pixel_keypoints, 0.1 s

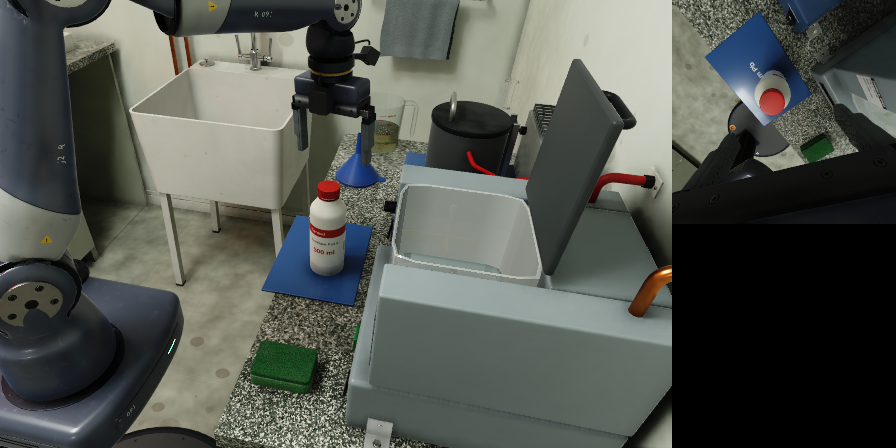R -4 -124 780, 2 82 57, 87 27 -41, 110. Camera 646, 3 -80 -60

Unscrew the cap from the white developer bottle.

R501286507470372517530409504
